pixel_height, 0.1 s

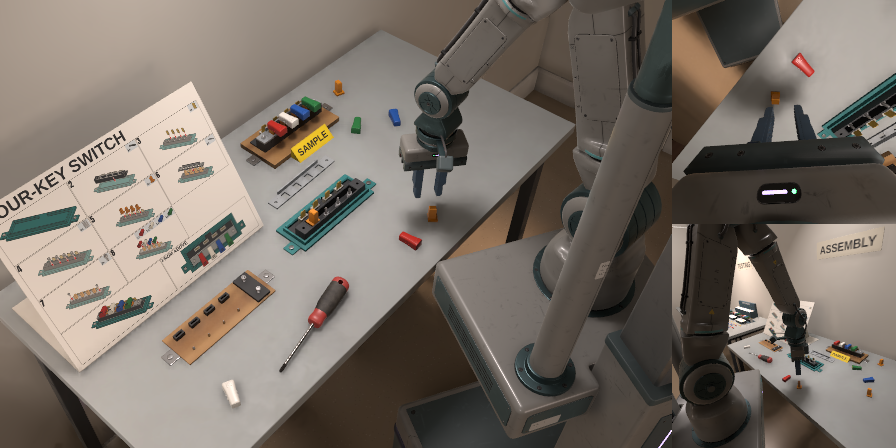R 174 994 976, -1 100 0, -99 -1 -16, 28. Base. Camera 1076, 0 75 67, 100 -1 0

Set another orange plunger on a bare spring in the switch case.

R434191073500503499500 B500500500
